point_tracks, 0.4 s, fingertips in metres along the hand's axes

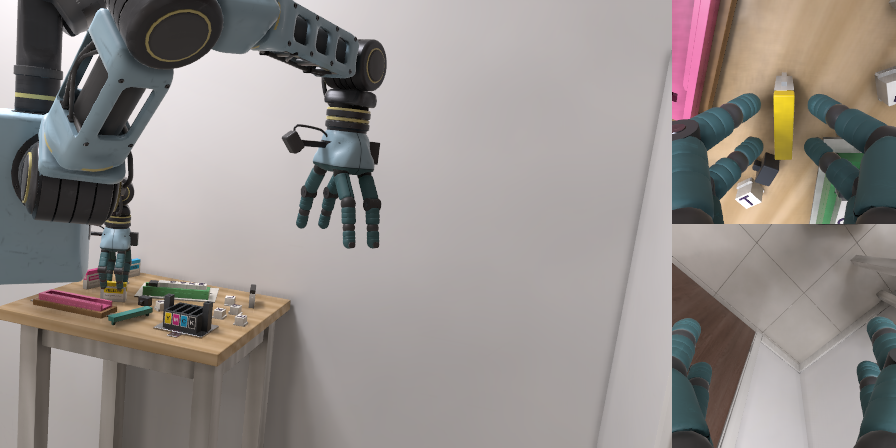R 0 6 835, -11 98 15, -51 -19 84, 112, tips 19 -66 131, 19 66 131, -19 66 131, -19 -66 131. L -535 137 1463, -11 98 15, -12 -16 98, 32, tips 19 24 131, 19 -24 131, -19 -24 131, -19 24 131. Base. Camera 1269, 11 -98 -15
0: (344.6, 140.0, 0.817)
1: (360.8, 237.2, 0.780)
2: (312.1, 218.6, 0.891)
3 thumb: (0.019, -0.066, 0.131)
4 index: (0.019, 0.066, 0.131)
5 middle: (-0.019, 0.066, 0.131)
6 ring: (-0.019, -0.066, 0.131)
10: (116.2, 231.2, 1.445)
11: (115.9, 277.2, 1.488)
12: (110.8, 282.7, 1.438)
13 thumb: (0.019, 0.024, 0.131)
14 index: (0.019, -0.024, 0.131)
15 middle: (-0.019, -0.024, 0.131)
16 ring: (-0.019, 0.024, 0.131)
base: (0.000, 0.000, 0.000)

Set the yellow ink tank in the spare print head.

0: (344.6, 140.1, 0.817)
1: (360.8, 237.3, 0.780)
2: (312.1, 218.6, 0.891)
10: (116.2, 231.2, 1.445)
11: (115.4, 277.8, 1.483)
12: (111.4, 282.2, 1.443)
13 thumb: (0.019, 0.020, 0.131)
14 index: (0.019, -0.018, 0.131)
15 middle: (-0.019, -0.018, 0.131)
16 ring: (-0.019, 0.019, 0.131)
